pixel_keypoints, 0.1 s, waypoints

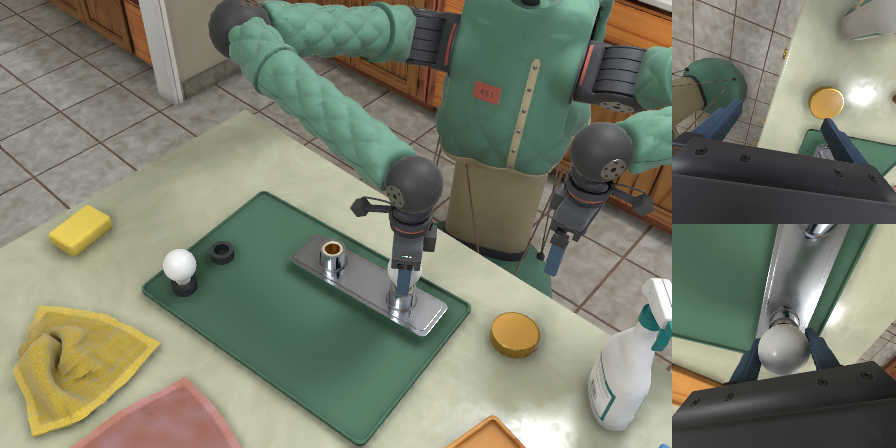R 118 87 1184, 0 70 71, 13 -70 70, 58. L 393 39 1159, 0 70 71, -61 56 -56, 110. Camera 1004, 0 -70 -71

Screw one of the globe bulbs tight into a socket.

R572501501552584514580563488 L746456501712567500744501500
